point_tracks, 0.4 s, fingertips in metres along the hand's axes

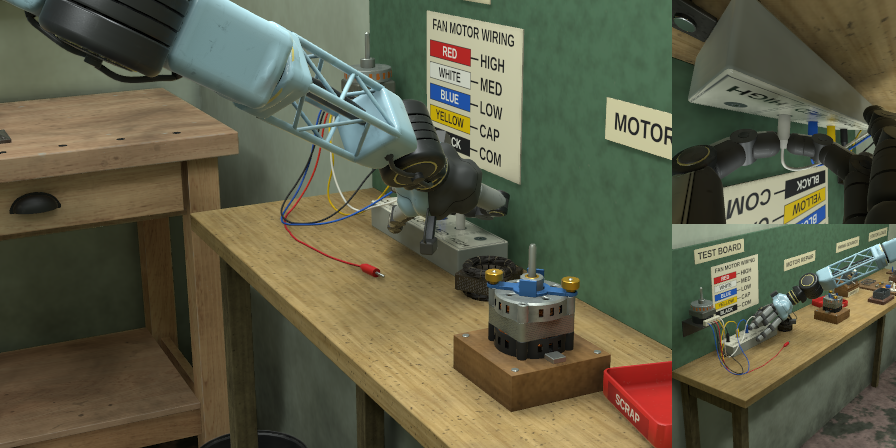R 180 -20 1601, 35 28 90, -92 -8 38, 4, tips 0 -15 156, 30 97 175, 0 12 158, -30 104 173. Camera 522, -3 -96 -29
0: (438.5, 183.2, 1.494)
1: (468.8, 209.9, 1.596)
2: (452.7, 208.6, 1.606)
3 thumb: (0.000, -0.015, 0.156)
4 index: (0.030, 0.097, 0.175)
5 middle: (0.000, 0.012, 0.158)
6 ring: (-0.030, 0.104, 0.173)

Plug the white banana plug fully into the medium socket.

0: (438.1, 183.4, 1.491)
1: (467.0, 209.5, 1.595)
2: (453.6, 208.4, 1.603)
3 thumb: (0.000, -0.006, 0.151)
4 index: (0.030, 0.096, 0.176)
5 middle: (0.000, -0.007, 0.148)
6 ring: (-0.030, 0.109, 0.169)
